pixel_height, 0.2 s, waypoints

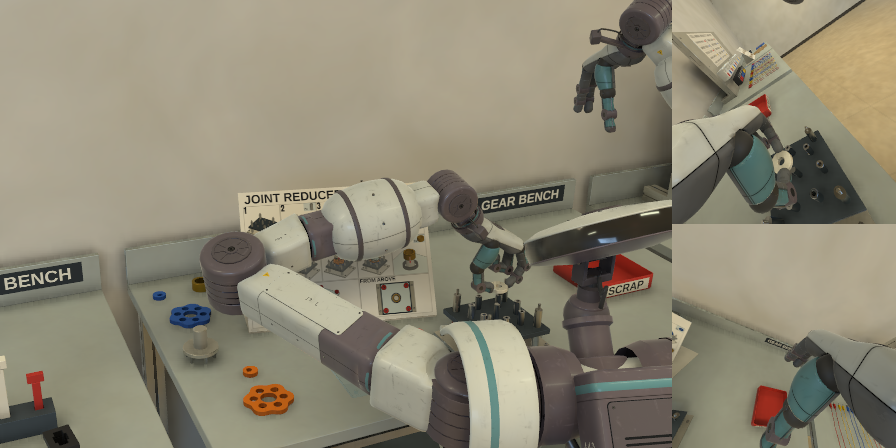R 550 500 1776, 0 100 0, -14 0 99, 119, tips 21 -13 152, 30 130 154, 6 130 155. L 351 831 1620, 3 100 1, -88 3 -47, 17, tips 24 -32 133, 26 -83 135, 9 -56 78. Base. Camera 959, 1 39 92, 100 -2 0

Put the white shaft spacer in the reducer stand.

R595113459m500500500 L496297106501501500485t500492498i501508497m500500500 B500500500
